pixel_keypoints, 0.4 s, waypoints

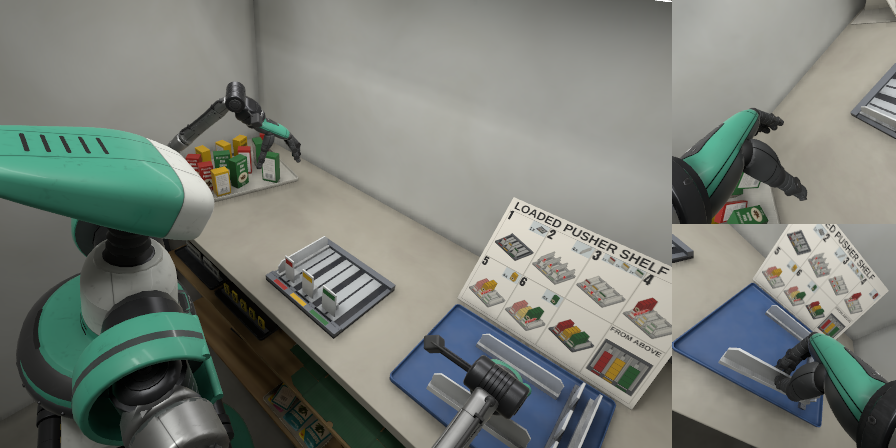R 260 321 702, -6 80 60, 68 -40 61, 0, tips 15 38 124, 23 51 126, 6 53 124, -10 42 56, -22 42 51. L -166 -182 1133, -6 80 60, -88 24 -41, 96, tips 15 12 123, 21 -106 124, 4 -106 125, -12 -107 122, -28 -104 102. Base. Camera 772, 6 -80 -60

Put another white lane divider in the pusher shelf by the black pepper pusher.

R604593644589662624591651627t501511496i498494498m499496498r500500500l501499501 L441347500 B500500500
